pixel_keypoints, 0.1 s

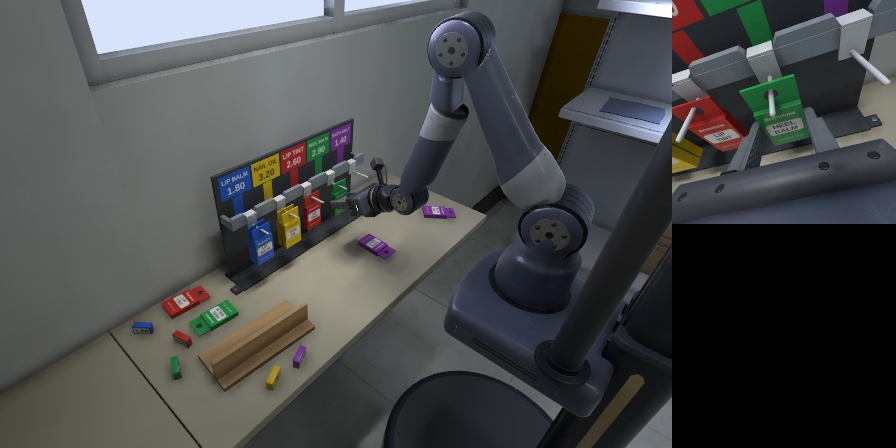R 17 -64 1099, -67 -1 74, 67 -43 60, 49. Base. Camera 737, 2 -80 -59

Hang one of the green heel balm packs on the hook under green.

R535459507495469508510456504 B500500500
